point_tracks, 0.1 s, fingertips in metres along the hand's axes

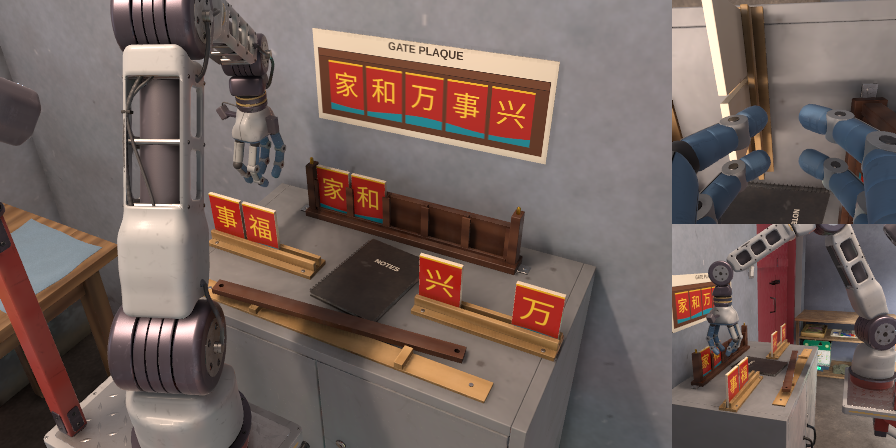R -150 -102 1358, 6 82 57, 51 -51 69, 21, tips 18 -19 147, 18 19 147, -18 19 146, -18 -19 147. Base. Camera 837, -6 -82 -56
0: (253.5, 119.2, 1.290)
1: (255.3, 177.6, 1.344)
2: (267.2, 168.2, 1.372)
3 thumb: (0.018, -0.019, 0.147)
4 index: (0.018, 0.019, 0.147)
5 middle: (-0.018, 0.019, 0.146)
6 ring: (-0.018, -0.019, 0.147)
base: (0.000, 0.000, 0.000)

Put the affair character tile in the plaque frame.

0: (227.9, 122.5, 1.287)
1: (230.6, 180.8, 1.340)
2: (242.9, 171.5, 1.369)
3 thumb: (0.018, -0.019, 0.146)
5 middle: (-0.018, 0.018, 0.146)
6 ring: (-0.018, -0.018, 0.147)
